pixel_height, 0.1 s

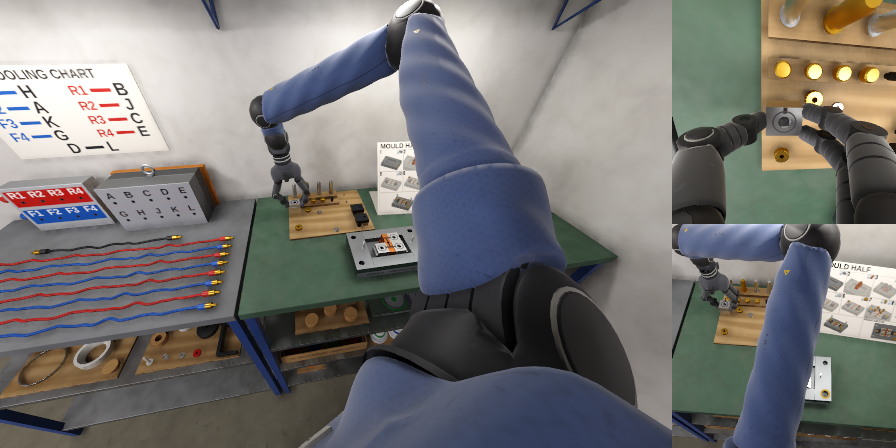R -172 529 761, 10 99 1, 98 -10 18, 37, tips 0 -30 176, 15 29 178, -15 29 178. Base. Head -44 40. Camera 608, 0 65 76, 100 0 0

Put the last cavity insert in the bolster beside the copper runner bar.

R298198103501517502485t500528489i500477492m500477493 B500500500 E500500
